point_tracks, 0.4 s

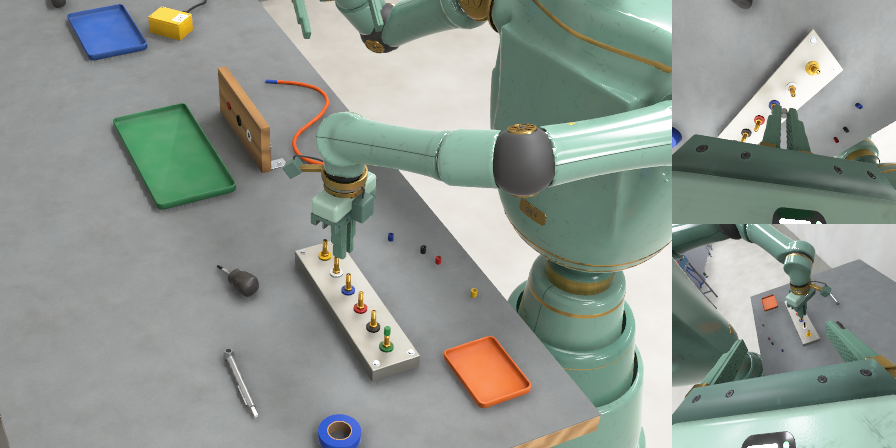R 11 -322 1822, 21 91 -35, -97 14 -22, 110. L 11 36 1768, -1 78 63, 57 -51 64, 9. Camera 1238, 1 -78 -63
0: (326.4, -36.2, 1.864)
1: (379.8, 21.2, 1.836)
2: (302.7, 29.0, 1.808)
10: (343.3, 185.4, 1.692)
11: (347.4, 241.3, 1.777)
12: (336.9, 251.0, 1.758)

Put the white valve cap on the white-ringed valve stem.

0: (326.4, -36.2, 1.864)
1: (379.8, 21.1, 1.836)
2: (302.7, 28.9, 1.808)
10: (338.3, 183.0, 1.713)
11: (341.9, 238.5, 1.798)
12: (331.8, 247.4, 1.780)
